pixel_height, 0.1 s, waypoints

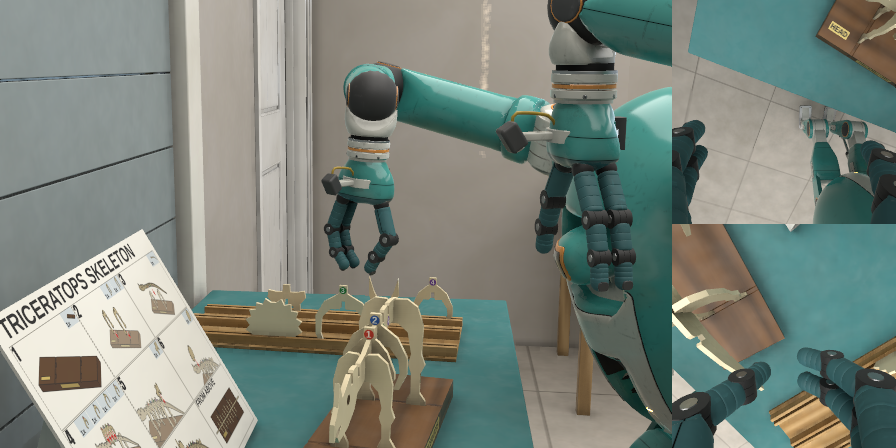R 34 285 1251, -7 100 1, -76 -6 65, 22, tips 0 -20 145, 12 19 147, -12 19 147. L 231 186 840, 0 100 1, -18 -1 98, 126, tips 0 75 145, 12 -74 147, -12 -74 147. Base. Camera 485, 0 18 98, 100 0 0

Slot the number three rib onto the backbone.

R351257183500498500500t500500501i500501500m500500500 L575254299499500500500 B500499500
